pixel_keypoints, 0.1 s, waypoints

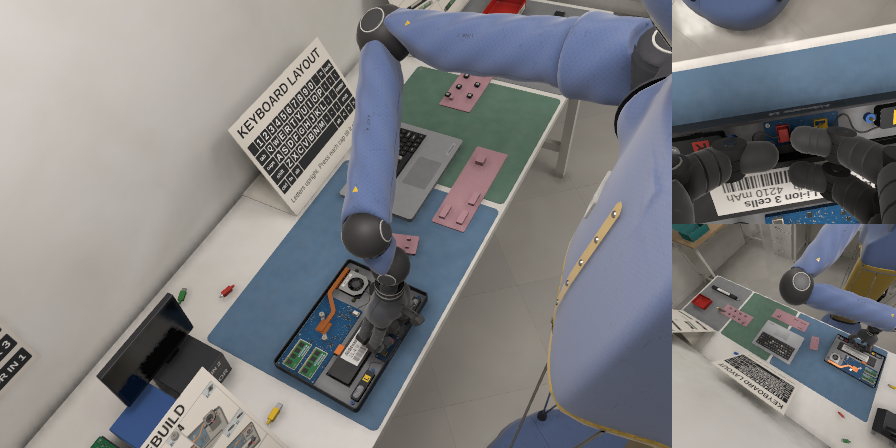R 115 248 1355, 5 64 76, -71 56 -43, 8, tips 0 -16 158, 15 14 160, -15 15 160. Base. Camera 1239, -14 -63 -77

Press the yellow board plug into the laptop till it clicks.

R554620497555656499545670496t500499500i500501500m500500500 B500500500
